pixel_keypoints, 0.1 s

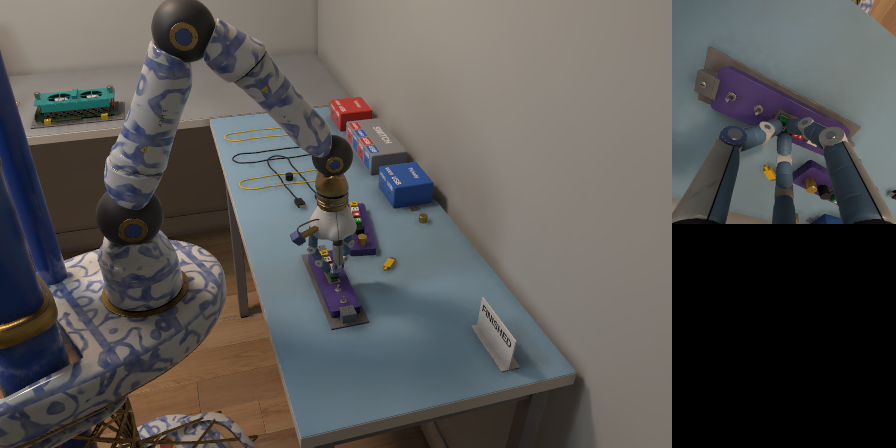R -6 87 1225, 0 83 56, -25 -54 80, 7, tips 0 -11 146, 10 6 147, -11 7 147. Base. Camera 806, 1 -83 -55

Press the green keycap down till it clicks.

R496489501497568502495558499t500504500i499500499m502498500 B500500500
